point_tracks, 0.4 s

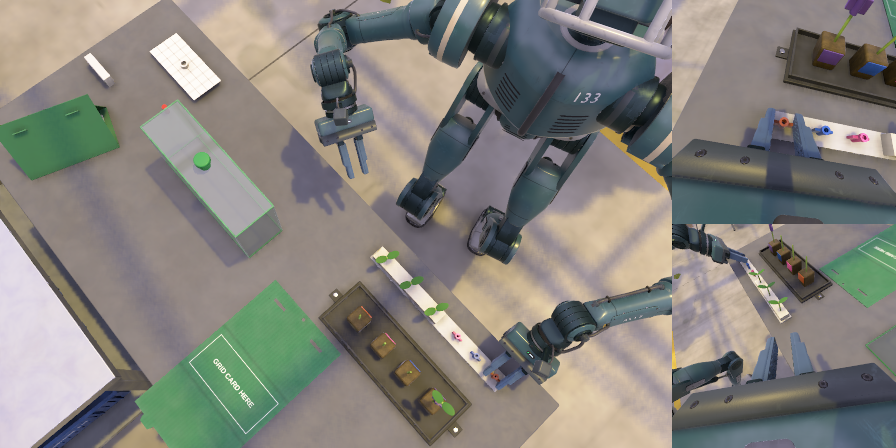R 43 -111 1071, 26 88 40, -94 32 -10, 20. L 333 319 1089, -55 66 52, -66 -72 22, 26. Base. Camera 1160, 0 -30 -95
0: (341.2, 112.5, 1.024)
1: (365.1, 165.9, 1.073)
2: (347.1, 171.9, 1.069)
10: (537.3, 345.0, 1.027)
11: (486.6, 367.4, 1.095)
12: (502.4, 384.5, 1.084)
base: (0.000, 0.000, 0.000)

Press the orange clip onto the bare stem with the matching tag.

0: (341.4, 112.5, 1.024)
1: (365.3, 165.9, 1.073)
2: (347.2, 171.9, 1.069)
10: (539.8, 345.5, 1.016)
11: (493.0, 373.0, 1.081)
12: (500.1, 380.6, 1.076)
